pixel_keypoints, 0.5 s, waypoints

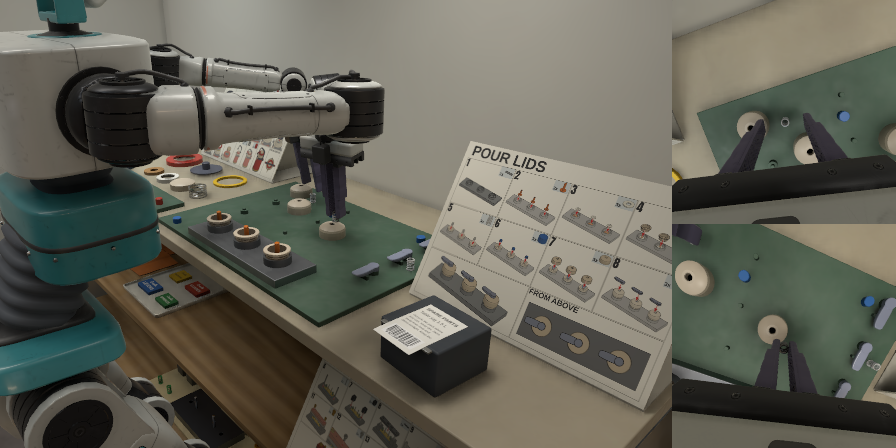R 0 -29 1220, 6 89 46, 81 22 -54, 14. L -59 -107 1453, 16 87 46, 51 33 -79, 64. Base. Camera 528, -1 -92 -39

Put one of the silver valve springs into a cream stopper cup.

R413386464414467463425470467 L468371500 B500500500
